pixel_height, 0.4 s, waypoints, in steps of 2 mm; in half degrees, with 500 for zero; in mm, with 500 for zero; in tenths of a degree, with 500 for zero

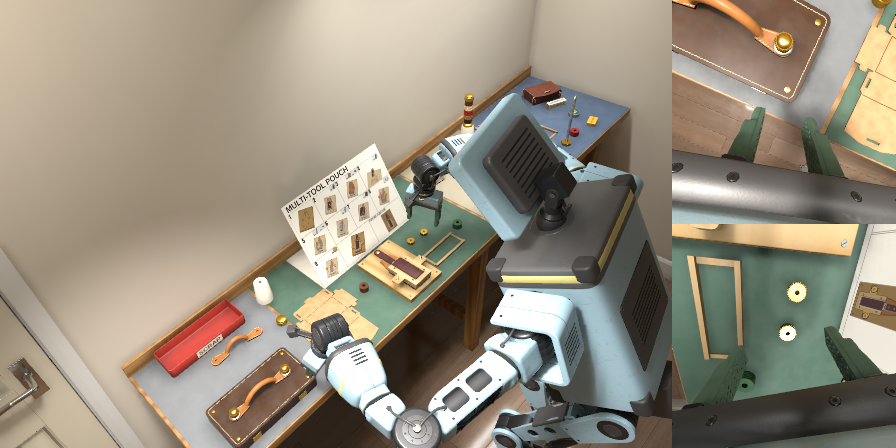R 147 1320 1401, -4 100 3, -89 -4 46, 84. L -192 1282 838, -30 94 19, 55 0 84, 41. Base. Camera 2213, -7 68 73, 99 11 0

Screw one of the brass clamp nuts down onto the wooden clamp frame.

R423219432498473497500 L314364465 B500500500
